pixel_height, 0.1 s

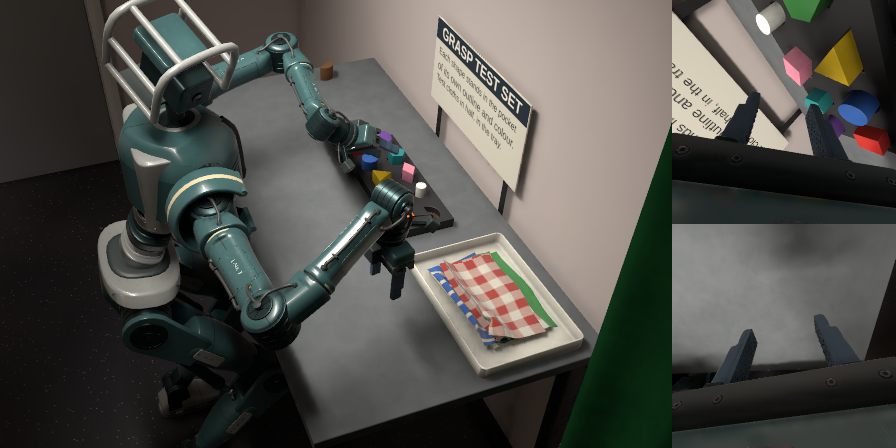R 99 1083 1073, -2 100 2, 49 2 -87, 65. L 124 1122 1561, 74 59 32, -66 54 52, 52. Base. Camera 1247, 0 66 75, 100 0 0

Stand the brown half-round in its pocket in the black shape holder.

R384280164 L380143125486488499499 B500500500
